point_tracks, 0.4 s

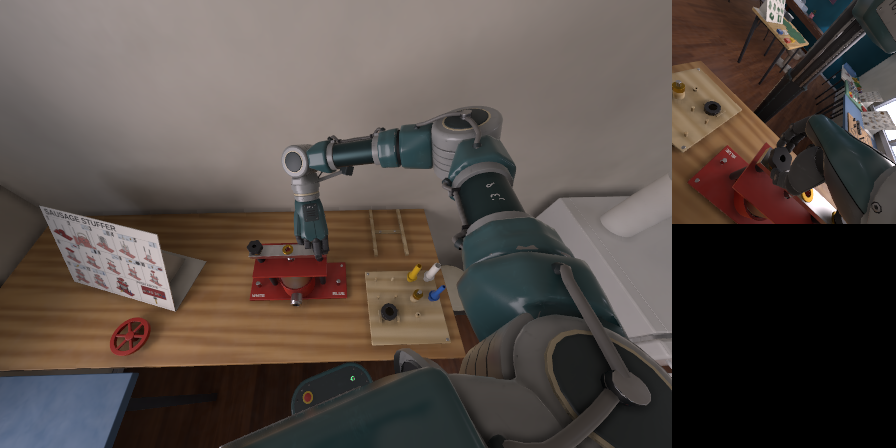R -45 53 640, -3 58 81, 20 80 -57, 30, tips 15 24 124, 24 69 125, 6 70 125, -10 40 62, -21 39 56. Base. Camera 838, 0 -56 -83
0: (316.4, 215.2, 0.543)
1: (316.4, 235.0, 0.654)
2: (319.5, 251.0, 0.626)
3: (0.015, 0.024, 0.124)
4: (0.024, 0.069, 0.125)
5: (0.006, 0.070, 0.125)
6: (-0.010, 0.040, 0.062)
7: (-0.021, 0.039, 0.056)
base: (0.000, 0.000, 0.000)

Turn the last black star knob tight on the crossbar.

0: (317.0, 218.2, 0.541)
1: (322.1, 239.4, 0.649)
2: (313.6, 248.5, 0.633)
3: (0.017, 0.037, 0.121)
4: (0.023, 0.061, 0.123)
5: (0.006, 0.062, 0.123)
6: (-0.010, 0.040, 0.059)
7: (-0.021, 0.039, 0.053)
